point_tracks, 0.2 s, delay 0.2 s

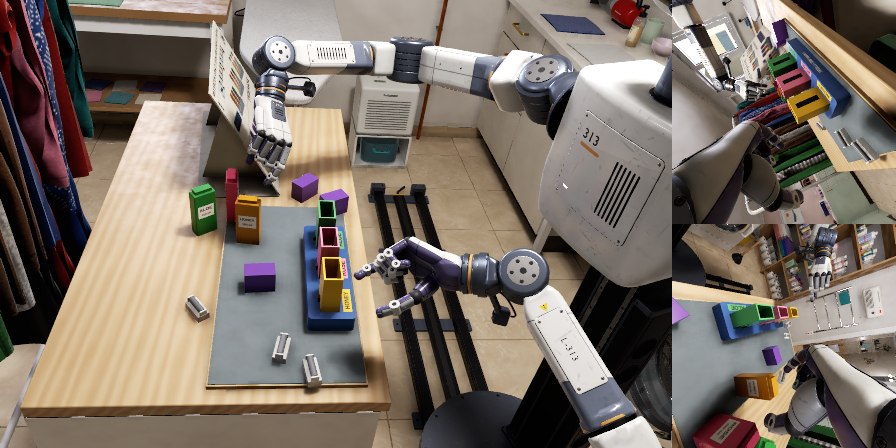R -152 -109 1122, -48 81 33, 52 57 -64, 44, tips 15 6 124, 15 87 125, 6 43 74, -10 40 66, -21 39 59. L 57 104 865, -90 41 -12, 37 60 -71, 44, tips 14 -6 124, 15 -87 125, 6 -43 74, -10 -40 66, -21 -39 59. Base. Camera 796, 9 -78 -62
0: (285.8, 115.6, 1.082)
1: (251.8, 160.2, 1.142)
2: (265.7, 176.5, 1.101)
3: (0.015, 0.006, 0.124)
4: (0.015, 0.087, 0.125)
5: (0.006, 0.043, 0.074)
6: (-0.010, 0.040, 0.066)
7: (-0.021, 0.039, 0.059)
10: (440.7, 257.7, 0.879)
11: (380.9, 305.1, 0.842)
12: (363.6, 276.4, 0.888)
13: (0.014, -0.006, 0.124)
14: (0.015, -0.087, 0.125)
15: (0.006, -0.043, 0.074)
16: (-0.010, -0.040, 0.066)
17: (-0.021, -0.039, 0.059)
base: (0.000, 0.000, 0.000)

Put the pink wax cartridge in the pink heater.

0: (268.0, 111.6, 1.095)
1: (239.6, 151.6, 1.173)
2: (243.3, 168.6, 1.125)
5: (0.006, 0.044, 0.074)
10: (440.6, 257.7, 0.879)
11: (380.7, 305.1, 0.843)
12: (363.5, 276.5, 0.888)
15: (0.006, -0.044, 0.074)
16: (-0.010, -0.040, 0.065)
17: (-0.021, -0.039, 0.060)
